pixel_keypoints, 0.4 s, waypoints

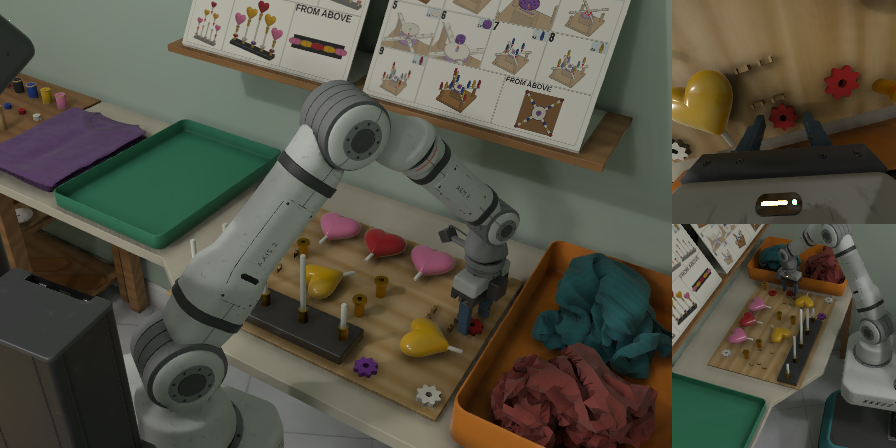R 255 176 1292, -3 82 57, 70 -39 60, 55. Base. Camera 1685, 2 -82 -57

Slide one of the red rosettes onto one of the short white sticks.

R644570504623660504646632504 B500500500
